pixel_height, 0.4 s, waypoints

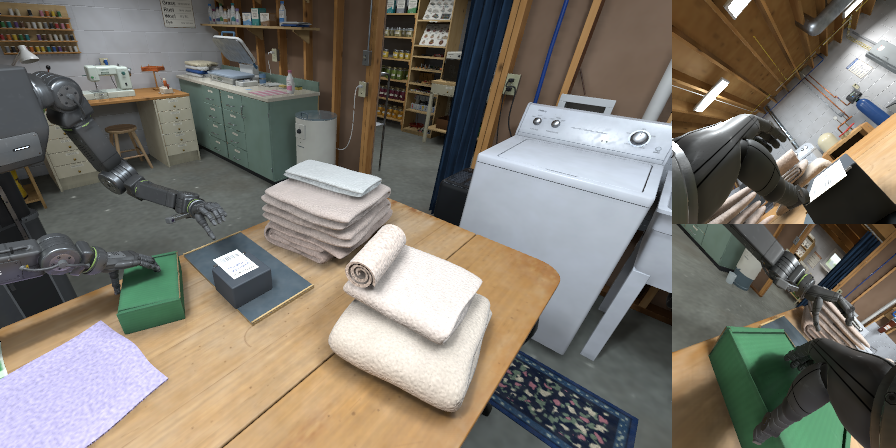R -508 581 670, 10 98 14, 58 -17 80, 81, tips 12 -10 103, 18 89 104, 2 88 106, -10 90 102, -24 88 86. L -336 508 808, 62 50 -61, -36 87 35, 64, tips 13 -1 104, 18 -78 105, 3 -77 105, -11 -78 102, -23 -78 90. Base. Camera 654, 2 51 86, 100 -3 0

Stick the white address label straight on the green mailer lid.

R132274084500500500500t500500500i500499501m501502499r500499500l500500500 L213228146500500500501t500500500i500500500m500500500r500499500l500498500 B500500500
